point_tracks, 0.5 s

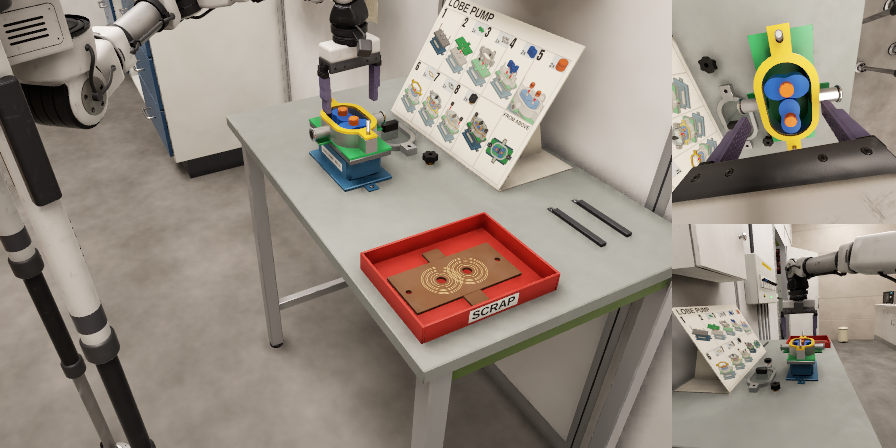R 29 -248 1173, 3 81 58, -86 32 -40, 99. Camera 633, -3 -81 -58
0: (348.5, 39.6, 1.103)
1: (374.1, 92.3, 1.197)
2: (323.7, 106.2, 1.149)

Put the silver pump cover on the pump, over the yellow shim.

0: (376.3, 28.5, 1.167)
1: (376.3, 80.6, 1.259)
2: (375.2, 91.0, 1.214)
